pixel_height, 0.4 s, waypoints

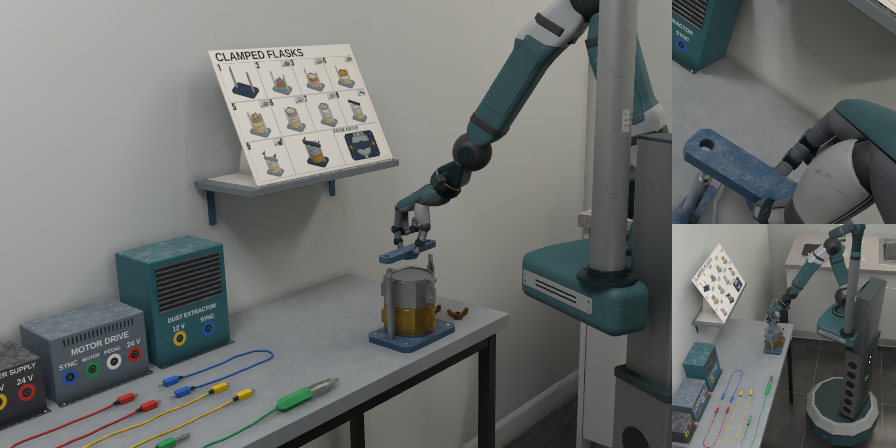R 131 420 1515, -16 98 -13, -71 -2 71, 13, tips 16 27 124, 15 65 125, 6 45 63. Base. Camera 615, -1 23 97, 100 4 0

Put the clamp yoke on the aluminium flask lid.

R410248190501502499487t502524492i504479492m500500500 B500500500
